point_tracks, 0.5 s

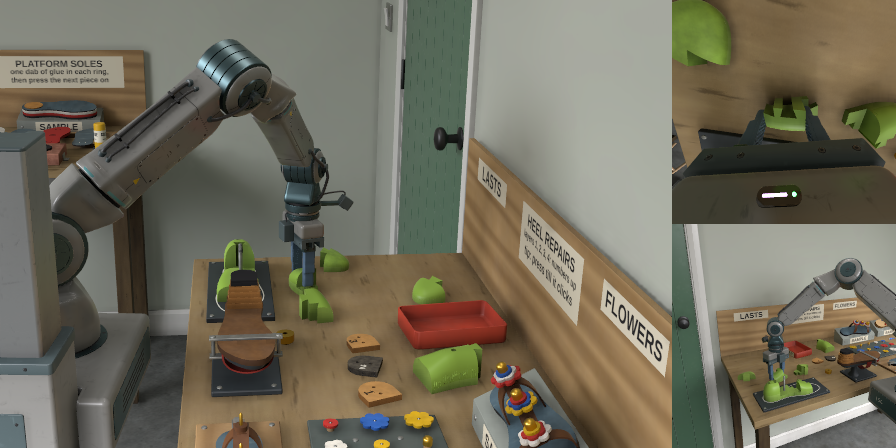R -67 101 1845, -2 95 31, 38 29 -88, 51. Base. Camera 709, 2 -95 -32
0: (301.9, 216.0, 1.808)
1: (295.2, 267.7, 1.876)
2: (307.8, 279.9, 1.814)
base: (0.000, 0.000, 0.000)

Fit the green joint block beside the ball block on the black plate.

0: (301.8, 187.8, 1.790)
1: (296.8, 242.1, 1.852)
2: (306.3, 251.4, 1.801)
